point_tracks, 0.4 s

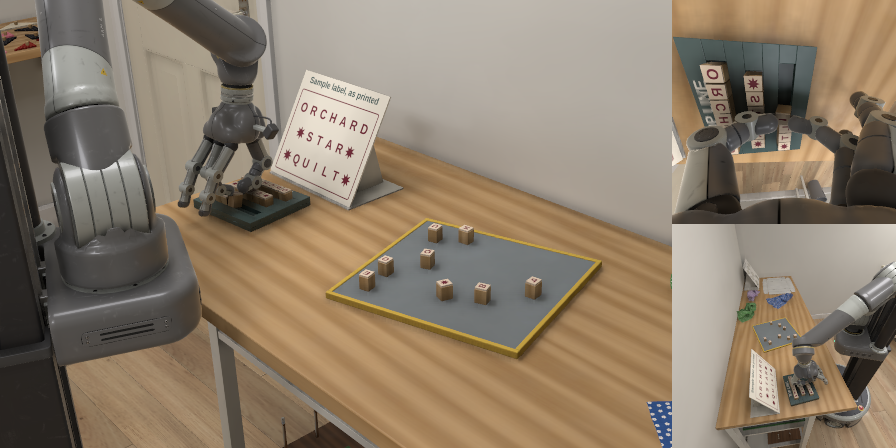R -190 -59 1763, -5 94 34, -71 20 -68, 11, tips 0 -20 158, 30 94 176, 0 15 159, -30 95 176. Base. Camera 748, -5 -90 -44
0: (235.4, 129.4, 1.722)
1: (240.7, 190.0, 1.773)
2: (227.7, 193.0, 1.752)
3: (0.000, -0.020, 0.158)
4: (0.030, 0.094, 0.176)
5: (0.000, 0.015, 0.159)
6: (-0.030, 0.095, 0.176)
base: (0.000, 0.000, 0.000)

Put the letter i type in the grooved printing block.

0: (225.9, 135.1, 1.710)
1: (236.3, 193.6, 1.768)
2: (228.1, 197.0, 1.756)
3: (0.000, -0.015, 0.156)
5: (0.000, 0.008, 0.157)
